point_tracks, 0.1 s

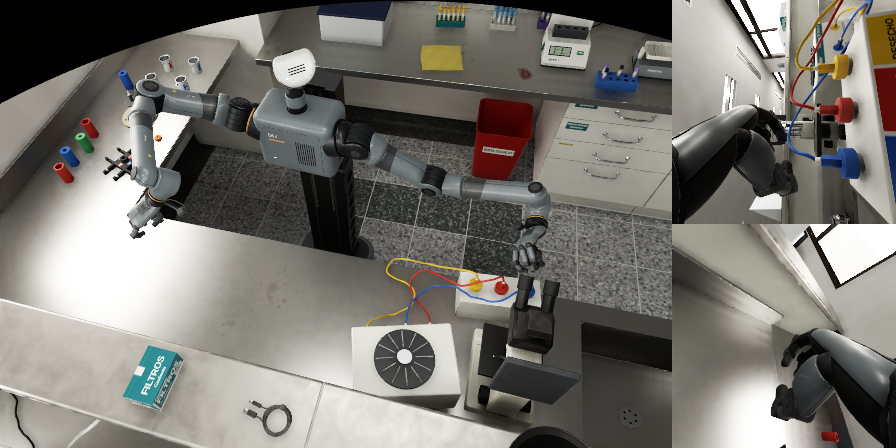R -605 16 1538, -16 40 90, -80 49 -36, 15, tips 17 24 108, 26 68 109, 6 44 75, -13 40 67. L 594 143 1438, 23 96 -18, 84 -10 54, 15, tips 18 -25 108, 26 -68 109, 6 -43 75, -13 -40 67. Base. Camera 1520, -7 -57 -82
0: (139.9, 212.3, 1.429)
1: (152.6, 225.2, 1.544)
2: (142.4, 230.6, 1.531)
3: (0.017, 0.024, 0.108)
4: (0.026, 0.068, 0.109)
5: (0.006, 0.044, 0.075)
6: (-0.013, 0.040, 0.067)
10: (520.2, 232.2, 1.460)
11: (535.5, 269.5, 1.448)
12: (528.4, 271.2, 1.429)
13: (0.018, -0.025, 0.108)
14: (0.026, -0.068, 0.109)
15: (0.006, -0.043, 0.075)
16: (-0.013, -0.040, 0.067)
base: (0.000, 0.000, 0.000)

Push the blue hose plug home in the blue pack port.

0: (139.8, 212.1, 1.430)
1: (152.6, 225.0, 1.544)
2: (142.3, 230.4, 1.531)
3: (0.017, 0.024, 0.107)
5: (0.006, 0.044, 0.074)
6: (-0.013, 0.040, 0.066)
10: (513.9, 220.9, 1.472)
11: (529.1, 257.9, 1.460)
12: (521.9, 259.4, 1.441)
16: (-0.013, -0.040, 0.066)
